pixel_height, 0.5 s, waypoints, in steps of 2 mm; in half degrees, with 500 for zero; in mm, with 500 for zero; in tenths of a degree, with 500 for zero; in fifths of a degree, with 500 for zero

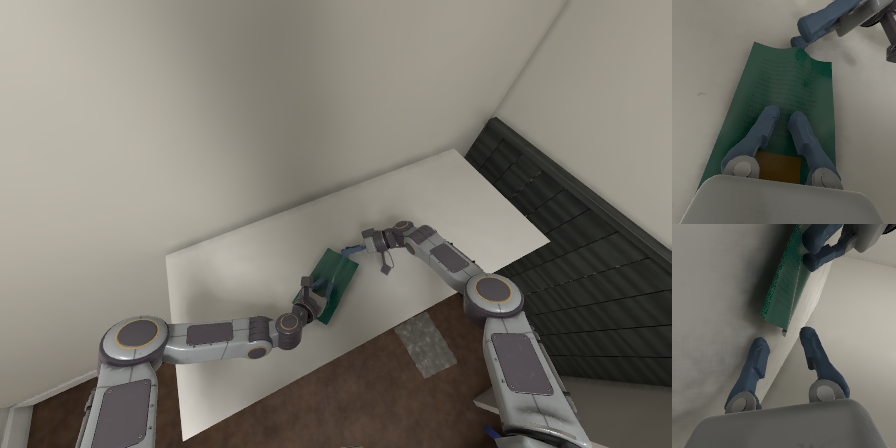R 38 650 274, -90 42 -13, -30 -81 -51, 35. L -32 667 173, 44 52 73, 86 0 -51, 12. Base. Head -6 60. Camera 1603, 0 87 50, 100 0 0

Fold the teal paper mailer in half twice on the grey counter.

R342259475499500500465 L324285465499500501500 B500500500 E499500
